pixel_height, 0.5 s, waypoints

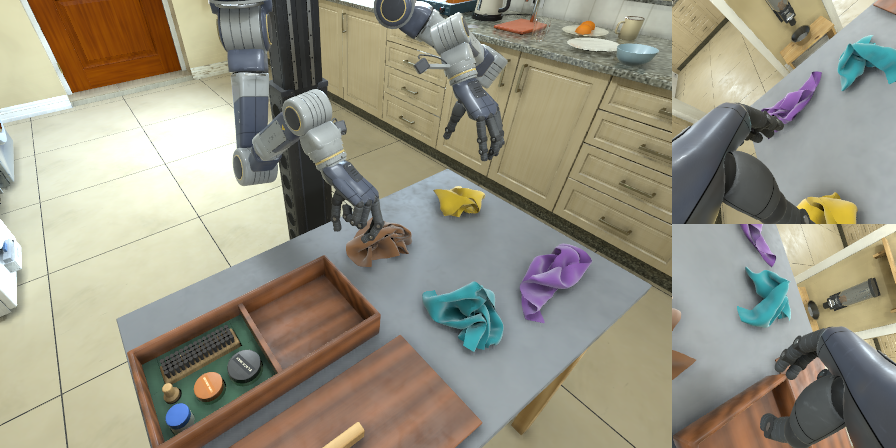R 19 487 555, -15 96 -23, 91 5 -41, 46, tips 15 16 124, 24 77 125, 6 77 125, -10 40 66, -21 39 59. L 286 425 772, 0 100 0, -54 0 84, 96, tips 15 12 123, 21 -106 124, 4 -106 125, -13 -107 122, -28 -104 102. Base. Camera 654, -2 65 76, 100 3 0

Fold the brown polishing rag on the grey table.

R357220152525518480501t500500500r500500500l500500500 L465144229500500500500 B500500500
